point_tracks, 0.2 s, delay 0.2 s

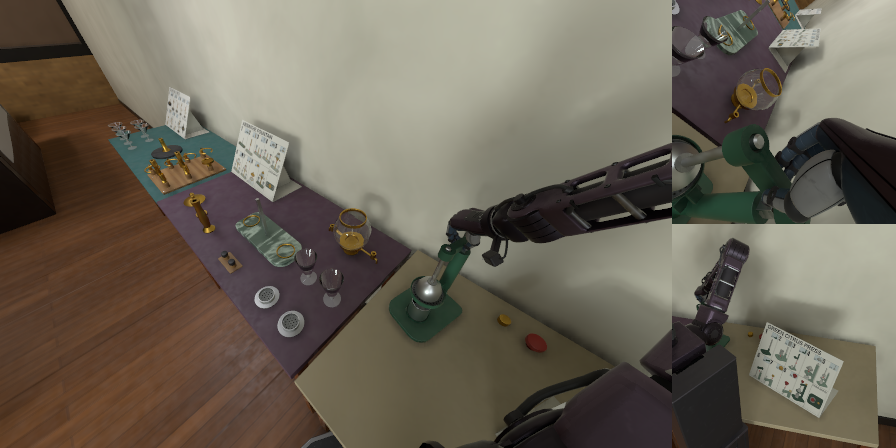R 289 43 547, 26 58 77, -55 -57 61, 12, tips 14 24 104, 21 48 105, 5 48 106, -8 35 47, -18 35 43. Base. Head -14 43. Camera 708, 0 -73 -68
0: (468.2, 209.2, 0.454)
1: (465.1, 245.6, 0.537)
2: (453.2, 237.3, 0.556)
3: (0.014, 0.024, 0.104)
4: (0.021, 0.048, 0.105)
5: (0.005, 0.048, 0.106)
6: (-0.008, 0.035, 0.047)
7: (-0.018, 0.035, 0.043)
base: (0.000, 0.000, 0.000)
head: (-0.250, 0.750)

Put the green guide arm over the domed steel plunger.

0: (465.1, 214.4, 0.463)
1: (460.4, 247.9, 0.549)
2: (452.9, 242.5, 0.562)
3: (0.018, 0.063, 0.083)
4: (0.016, 0.029, 0.096)
5: (0.004, 0.027, 0.093)
